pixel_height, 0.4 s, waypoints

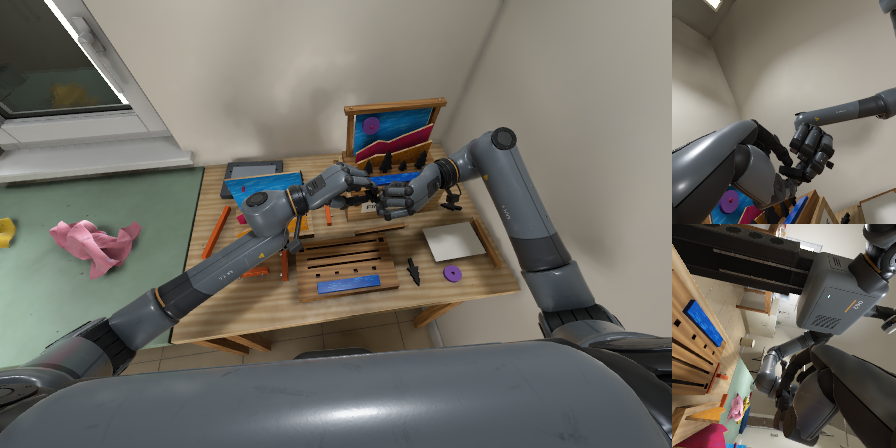R 89 430 334, -90 38 21, -33 -28 -90, 0, tips 17 35 107, 25 56 109, 6 45 64, -14 43 57. L 68 412 342, 81 53 26, -47 85 -25, 5, tips 17 -31 123, 25 -62 125, 6 -43 75, -13 -40 66. Base. Head -4 57. Camera 641, 0 84 54, 100 0 0

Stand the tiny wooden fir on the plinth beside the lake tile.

R375200211t501503499i500496498m500500500r500499501 L366192229500500500495t500495500i499506500m500500500r500500501 B500500500
